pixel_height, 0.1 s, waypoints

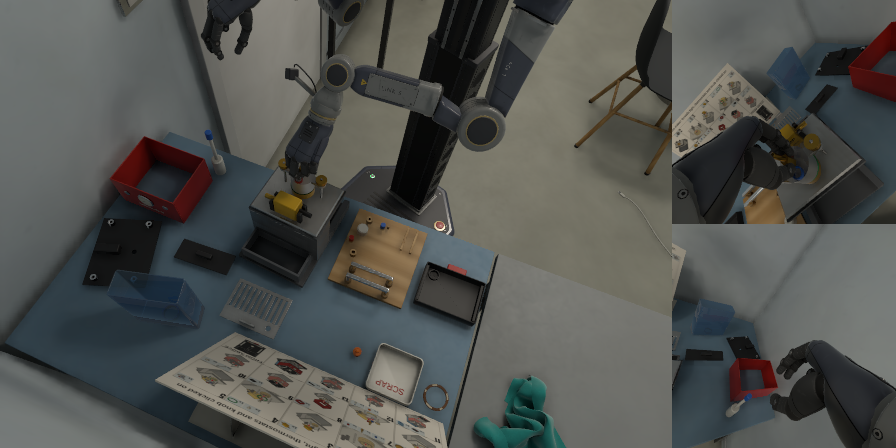R -207 658 780, -21 97 -14, -81 -26 -53, 29, tips 15 24 124, 24 69 126, 7 69 125, -10 40 66, -21 39 60. L -48 834 603, 1 100 0, 58 0 82, 9, tips 16 -34 125, 24 -57 126, 7 -59 126, -10 -40 66, -21 -39 60. Base. Camera 1068, 3 88 48, 100 -4 0

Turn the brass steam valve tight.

R228049410500499500501t500500500i500501499m501501500r500500500l500500500 L302167235501597500491t500486496i499505498m500506498r500500495l501499496 B500500500
